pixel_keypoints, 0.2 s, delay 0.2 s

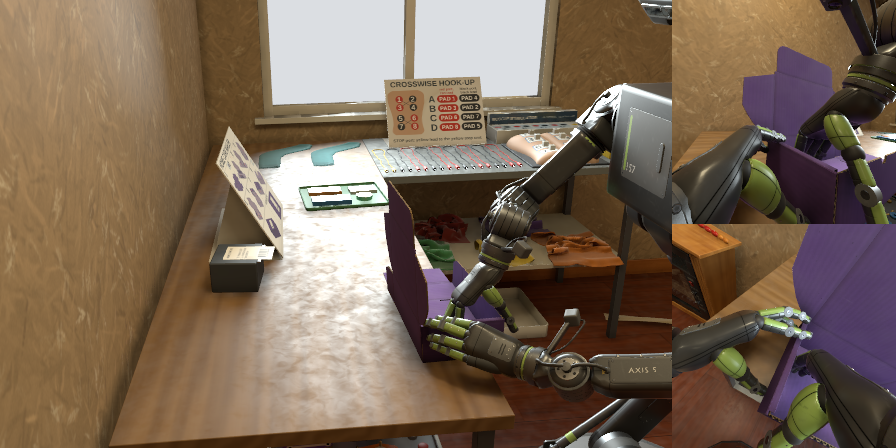R 282 215 1254, 27 95 17, -96 27 -2, 96, tips 15 -13 123, 20 97 126, 4 106 125, -13 107 122, -28 104 102. L 238 217 1224, -32 18 93, 84 51 19, 96, tips 15 14 122, 27 -105 124, 6 -129 120, -14 -106 122, -28 -104 102. Base. Camera 1447, -2 -93 -36

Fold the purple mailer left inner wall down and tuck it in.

R631579498673653498616679498t499501500i501500500m499501500r500500500l500500500 L659674504652697503599658505t501497501i493513503m491518507r501500500l501501500 B500500500
